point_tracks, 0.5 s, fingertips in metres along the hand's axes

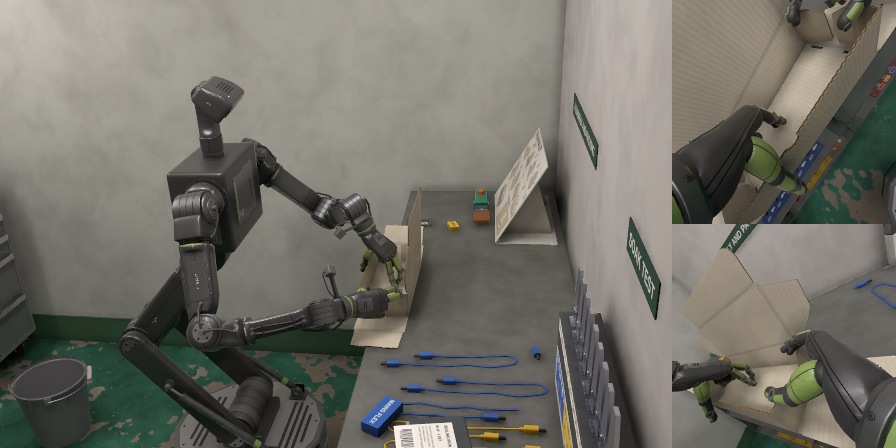R 118 180 1861, 27 -10 96, 96 -5 -27, 64, tips 20 12 125, 23 90 126, 10 93 125, -10 41 59, -21 40 53. L 130 151 2048, 1 83 56, -83 -31 46, 96, tips 15 11 123, 24 -100 126, 6 -103 125, -10 -40 66, -21 -39 59. Base. Camera 992, -7 -91 -40
0: (369.1, 299.0, 1.746)
1: (363.6, 290.3, 1.873)
2: (394.2, 289.4, 1.850)
3 thumb: (0.020, 0.012, 0.125)
4 index: (0.023, 0.090, 0.126)
5 middle: (0.010, 0.093, 0.125)
6 ring: (-0.010, 0.041, 0.059)
7 little: (-0.021, 0.040, 0.053)
10: (380.0, 241.2, 1.981)
11: (362.1, 267.4, 2.075)
12: (395.9, 280.8, 2.022)
13 thumb: (0.015, 0.011, 0.123)
14 index: (0.024, -0.100, 0.126)
15 middle: (0.006, -0.103, 0.125)
16 ring: (-0.010, -0.040, 0.066)
17 little: (-0.021, -0.039, 0.059)
base: (0.000, 0.000, 0.000)

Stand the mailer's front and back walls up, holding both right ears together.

0: (369.3, 301.9, 1.751)
1: (361.6, 292.8, 1.879)
2: (395.6, 292.5, 1.854)
3 thumb: (0.015, 0.003, 0.124)
4 index: (0.023, 0.092, 0.126)
5 middle: (0.006, 0.092, 0.125)
6 ring: (-0.010, 0.041, 0.063)
7 little: (-0.021, 0.039, 0.056)
10: (382.1, 246.9, 1.989)
11: (362.5, 271.0, 2.084)
12: (395.0, 286.0, 2.036)
13 thumb: (0.015, 0.005, 0.124)
14 index: (0.024, -0.101, 0.124)
15 middle: (0.005, -0.106, 0.127)
